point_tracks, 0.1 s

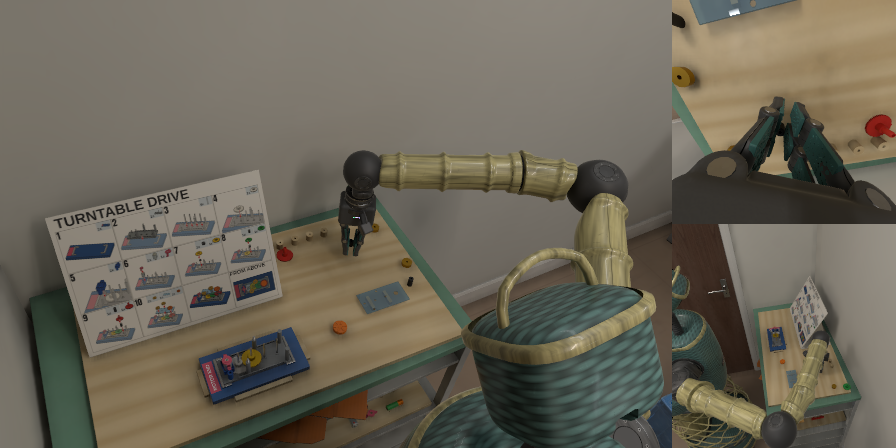R 37 47 1351, -9 70 71, -99 -10 -3, 11. Camera 1059, 8 -70 -71
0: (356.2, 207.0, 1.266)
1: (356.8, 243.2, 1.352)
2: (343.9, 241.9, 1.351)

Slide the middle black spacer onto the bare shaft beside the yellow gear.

0: (343.5, 219.4, 1.217)
1: (344.8, 255.6, 1.303)
2: (332.6, 255.0, 1.301)
